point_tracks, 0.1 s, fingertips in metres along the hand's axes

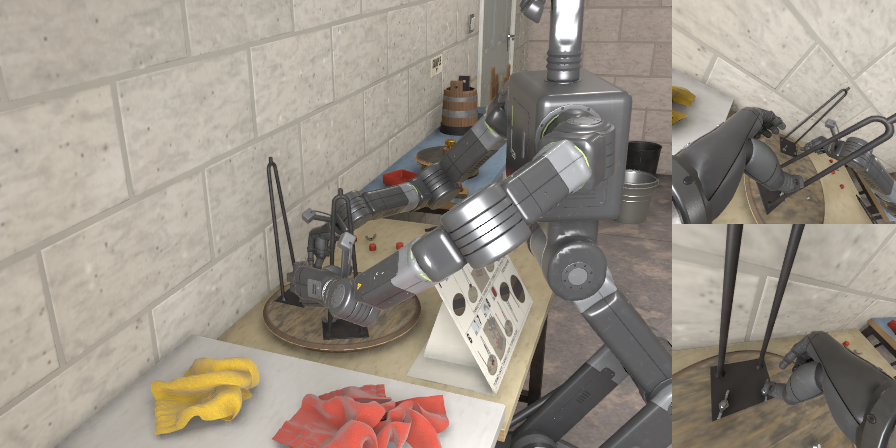R -55 107 1719, -20 92 33, -40 -39 83, 17, tips 25 21 126, 16 63 125, 6 44 74, -10 41 66, -21 39 59. L -23 89 1363, 24 -14 96, 97 1 -24, 80, tips 15 1 124, 21 -94 125, 4 -94 126, -13 -95 122, -27 -95 107. Base. Camera 818, -4 -93 -37
0: (322.7, 221.4, 1.679)
1: (316.1, 268.5, 1.704)
2: (310.6, 262.1, 1.734)
3 thumb: (0.025, 0.021, 0.126)
4 index: (0.016, 0.063, 0.125)
5 middle: (0.006, 0.044, 0.074)
6 ring: (-0.010, 0.041, 0.066)
7 little: (-0.021, 0.039, 0.059)
10: (307.1, 281.0, 1.248)
11: (348.1, 268.1, 1.351)
12: (299.9, 267.0, 1.375)
13 thumb: (0.015, 0.001, 0.124)
14 index: (0.021, -0.094, 0.125)
15 middle: (0.004, -0.094, 0.126)
16 ring: (-0.013, -0.095, 0.122)
17 little: (-0.027, -0.095, 0.107)
base: (0.000, 0.000, 0.000)

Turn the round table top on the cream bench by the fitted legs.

0: (332.1, 205.0, 1.706)
1: (317.2, 249.2, 1.731)
2: (311.3, 243.5, 1.752)
3 thumb: (0.016, 0.029, 0.125)
10: (304.2, 279.8, 1.243)
11: (345.6, 267.0, 1.346)
12: (297.3, 265.9, 1.370)
16 ring: (-0.013, -0.094, 0.122)
